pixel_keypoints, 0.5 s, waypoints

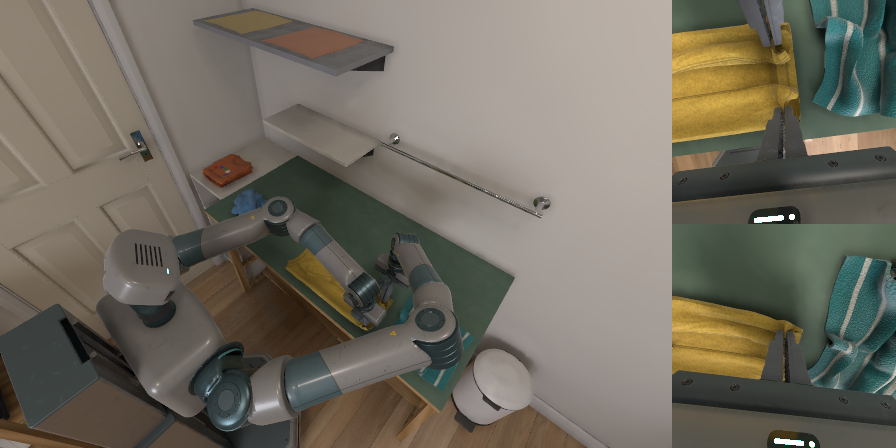R 175 261 1069, -14 77 63, 75 50 -44, 4. L 99 325 1010, 10 58 81, 75 50 -44, 4. Base. Camera 995, 2 -68 -73

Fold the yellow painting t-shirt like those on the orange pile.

R554553465541584470549593465 L524602461529628462521618467 B500500500
